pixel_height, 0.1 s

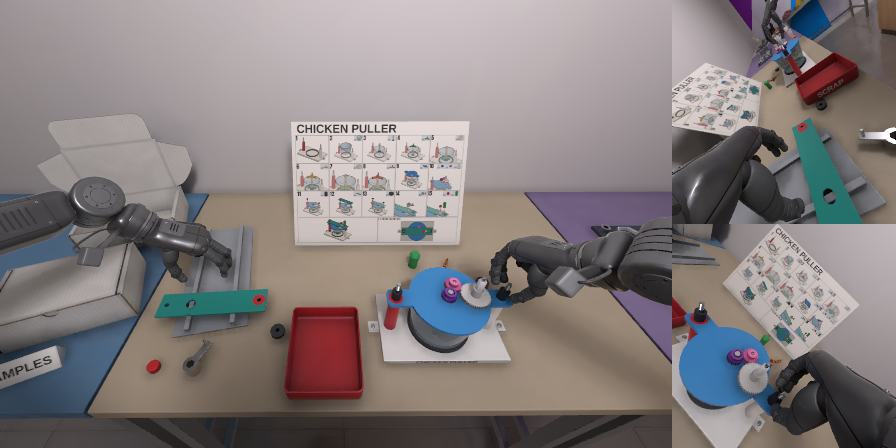R 300 410 300, -2 100 5, -26 -5 96, 23, tips 15 28 124, 24 66 126, 6 66 125, -10 41 61, -22 40 55. L -276 467 377, 5 100 1, -98 5 -21, 68, tips 15 -5 124, 24 -88 125, 6 -88 125, -10 -40 66, -21 -40 59. Base. Camera 546, 0 66 75, 100 0 0

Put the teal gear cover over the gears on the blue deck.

R521267177500508500509t500494500i500506500m500507500r500499504l501499504 L204275080500528501501t500500500i500500500m500500500r500500500l500500500 B500500500
